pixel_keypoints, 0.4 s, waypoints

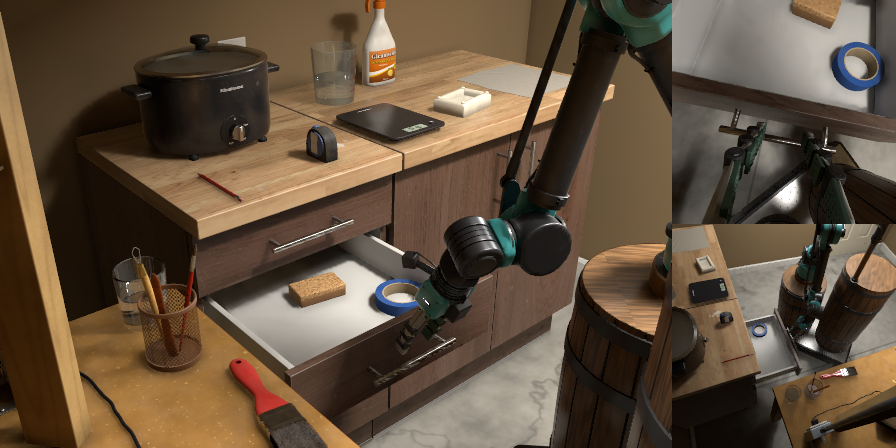R 145 202 1292, -26 65 71, 78 -29 55, 53. Camera 1441, -2 -89 -45

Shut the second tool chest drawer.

R587598522549663523578642522
